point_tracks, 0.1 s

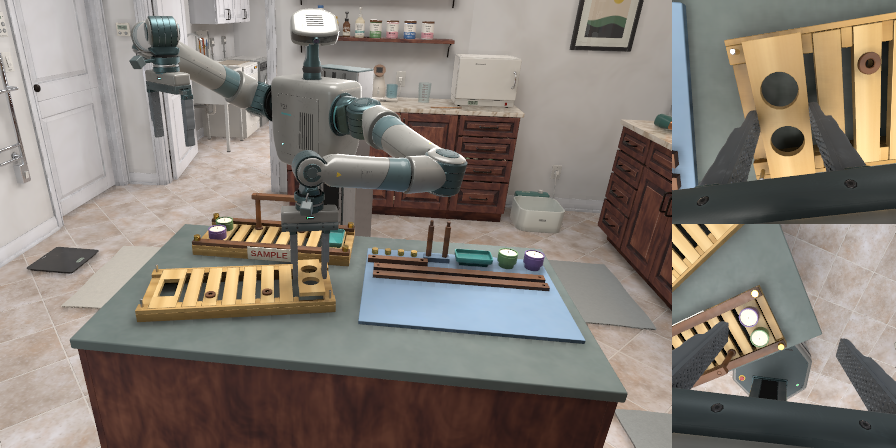R -428 -231 1285, -2 91 41, -78 -27 57, 128. L -63 118 1167, -2 93 36, -99 3 -12, 57. Base. Camera 636, 2 -91 -40
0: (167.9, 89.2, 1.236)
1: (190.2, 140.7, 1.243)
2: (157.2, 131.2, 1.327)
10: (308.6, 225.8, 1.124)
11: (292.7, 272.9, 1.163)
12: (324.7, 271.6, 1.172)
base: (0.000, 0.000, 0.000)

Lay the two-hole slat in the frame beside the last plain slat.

0: (167.9, 89.3, 1.236)
1: (190.3, 140.7, 1.243)
2: (157.3, 131.3, 1.327)
10: (308.8, 226.3, 1.124)
11: (295.2, 273.3, 1.164)
12: (322.6, 272.2, 1.171)
